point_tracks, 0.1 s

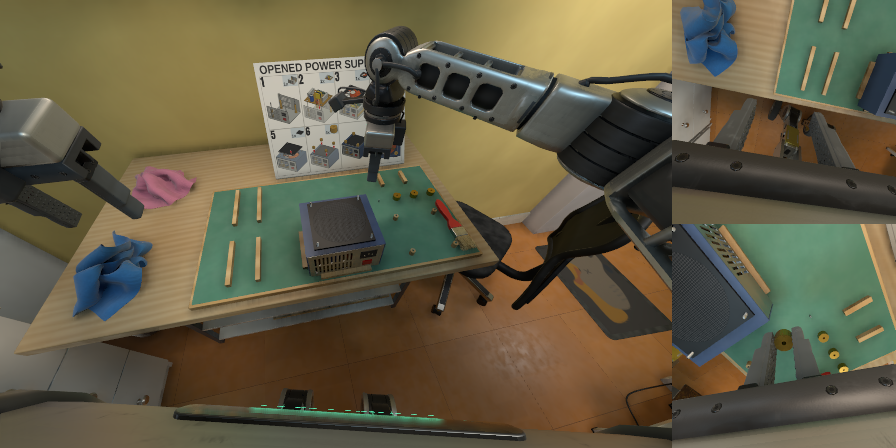R 80 -113 489, 0 62 78, 17 -77 61, 19. L -281 -15 266, -3 49 87, 98 -15 11, 61. Base. Head 3 51. Camera 458, 0 -63 -78
0: (380.6, 116.2, 0.395)
1: (371.1, 176.7, 0.477)
2: (372.4, 165.5, 0.501)
10: (-50.4, 120.7, 0.162)
11: (135.1, 205.7, 0.271)
12: (60.0, 215.4, 0.261)
base: (0.000, 0.000, 0.000)
head: (0.046, 0.895)

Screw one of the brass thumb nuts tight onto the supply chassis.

0: (367.9, 121.8, 0.378)
1: (361.5, 180.7, 0.465)
2: (361.3, 174.4, 0.478)
10: (-50.7, 120.5, 0.161)
11: (135.1, 205.6, 0.271)
12: (59.9, 215.3, 0.261)
head: (0.045, 0.895)
